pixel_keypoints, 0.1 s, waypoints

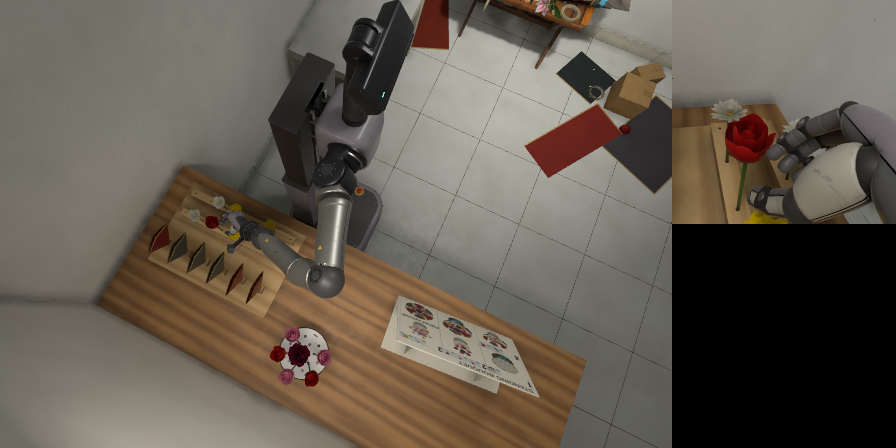R -365 11 1287, -60 32 73, -35 -93 11, 22, tips 12 22 105, 18 57 105, 4 57 105, -11 57 102. Base. Camera 1427, 1 -23 -97

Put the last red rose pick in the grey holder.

R405480520391509518387488519t500500500i500500500m499500500r501500499 B499500500
